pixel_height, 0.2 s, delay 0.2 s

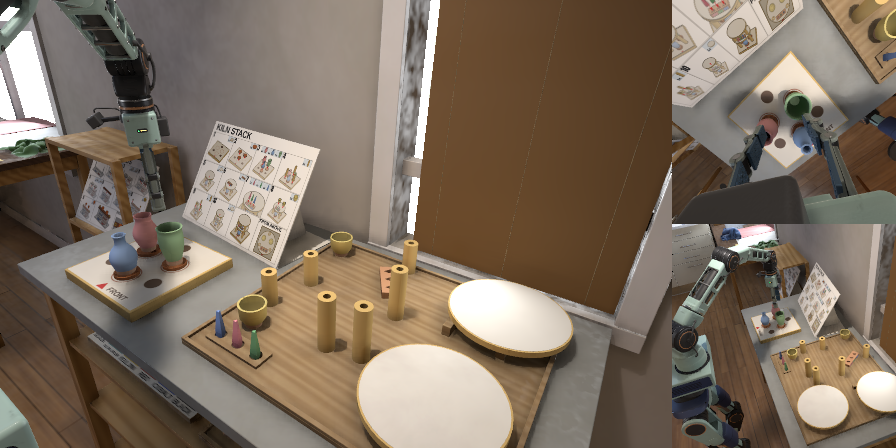R -385 351 854, 3 100 1, 44 0 -90, 65. Base. Camera 539, 1 44 90, 100 -2 0

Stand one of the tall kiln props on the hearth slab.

R184205188502496494500 B500500500
